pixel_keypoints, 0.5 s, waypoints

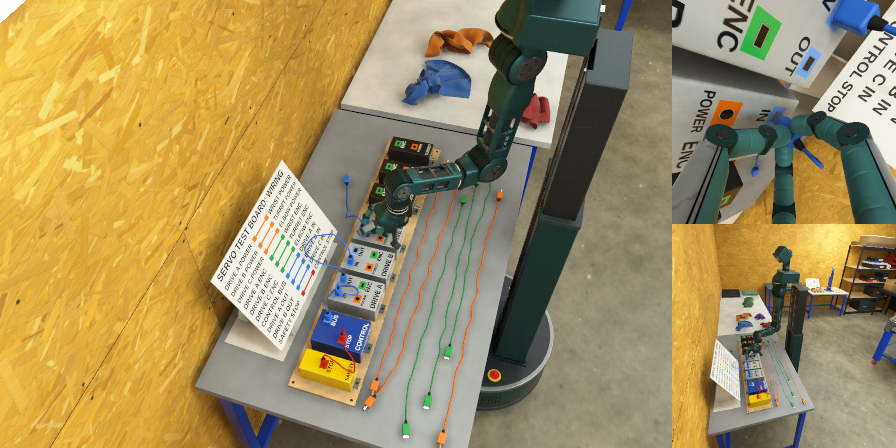R 87 14 1844, -57 34 75, -76 -57 -32, 6, tips 0 -2 144, 14 8 150, -14 8 150. Base. Camera 1556, -5 -62 -78

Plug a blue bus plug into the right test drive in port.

R553488508534517509522504506t500509494i460482463m541481462 B500500501
